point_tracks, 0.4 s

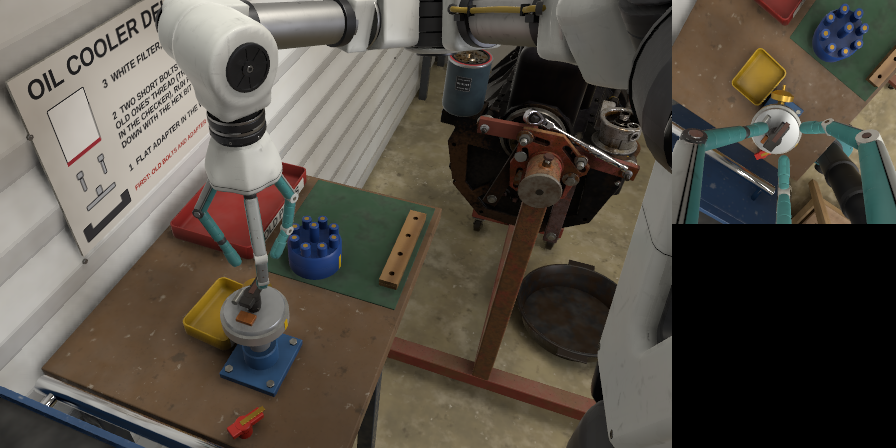R -102 51 734, 0 73 68, 97 16 -18, 46, tips 0 -29 199, 26 15 199, -26 15 200. Camera 1572, 0 -73 -68
0: (246.4, 191.4, 0.653)
1: (232.9, 257.8, 0.740)
2: (280.6, 266.8, 0.728)
3: (0.000, -0.029, 0.199)
4: (0.026, 0.015, 0.199)
5: (-0.026, 0.015, 0.200)

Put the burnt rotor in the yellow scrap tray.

0: (240.9, 210.2, 0.648)
1: (228.9, 272.3, 0.738)
2: (274.3, 286.7, 0.720)
4: (0.025, 0.015, 0.200)
